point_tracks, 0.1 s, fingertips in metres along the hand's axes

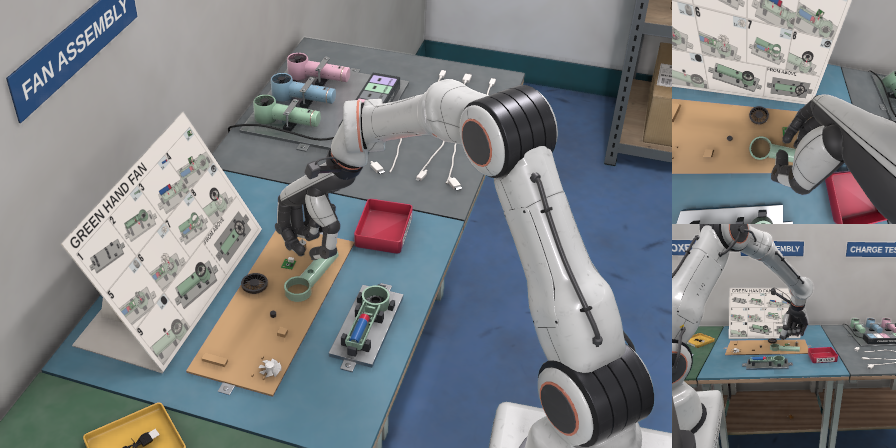R -49 62 1734, 5 95 30, -71 -18 68, 6, tips 25 47 155, 25 87 156, 9 62 105, -14 57 94, -30 56 85. Base. Camera 2018, -2 -77 -64
0: (304.4, 193.9, 1.698)
1: (313.3, 258.2, 1.725)
2: (303.4, 255.3, 1.743)
3 thumb: (0.025, 0.047, 0.155)
4 index: (0.025, 0.087, 0.156)
5 middle: (0.009, 0.062, 0.105)
6 ring: (-0.014, 0.057, 0.094)
7 little: (-0.030, 0.056, 0.085)
base: (0.000, 0.000, 0.000)

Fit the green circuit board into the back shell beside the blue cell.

0: (296.1, 194.0, 1.692)
1: (308.9, 253.5, 1.741)
2: (297.3, 250.8, 1.754)
3 thumb: (0.025, 0.048, 0.155)
7 little: (-0.030, 0.056, 0.084)
